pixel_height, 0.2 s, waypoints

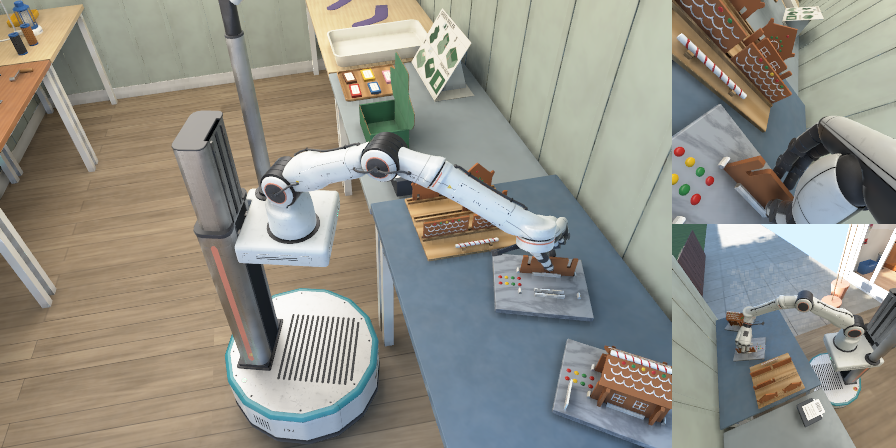R 530 1136 1021, 42 90 -3, 18 -5 98, 23, tips 21 43 177, 34 89 179, 9 88 178, -14 58 83, -31 57 77. Base. Camera 1218, -5 68 73, 100 8 0

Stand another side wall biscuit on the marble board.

R547258083500500500503t500499500i500502500m500502500r500500504l501499506 B500500500
